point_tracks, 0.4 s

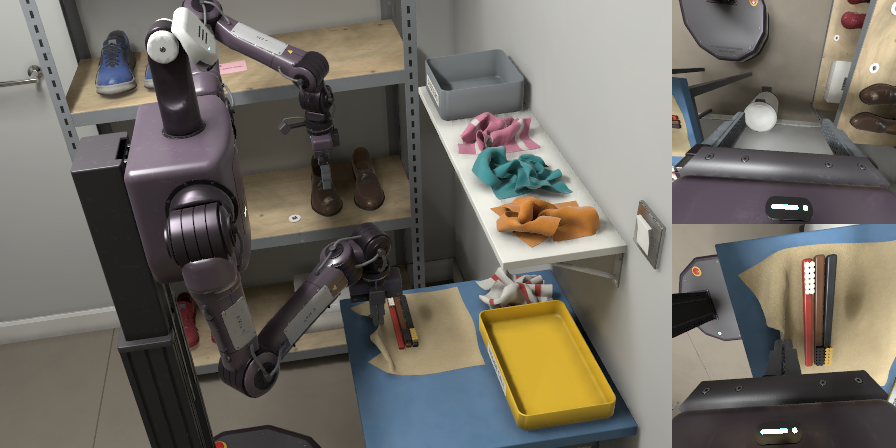R 92 208 1729, 10 82 57, 99 -13 2, 2. L -29 -132 1998, 9 82 57, -12 -56 82, 110. Base. Camera 1207, -9 -82 -57
0: (373.1, 275.1, 1.661)
1: (372.2, 318.4, 1.729)
2: (381.9, 317.0, 1.729)
10: (318.8, 129.4, 1.930)
11: (320.9, 158.7, 2.051)
12: (326.3, 184.5, 1.944)
base: (0.000, 0.000, 0.000)

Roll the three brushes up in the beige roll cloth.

0: (365.4, 284.7, 1.672)
1: (365.0, 327.0, 1.740)
2: (373.9, 325.7, 1.741)
10: (318.9, 129.4, 1.930)
11: (321.0, 158.7, 2.052)
12: (326.3, 184.5, 1.945)
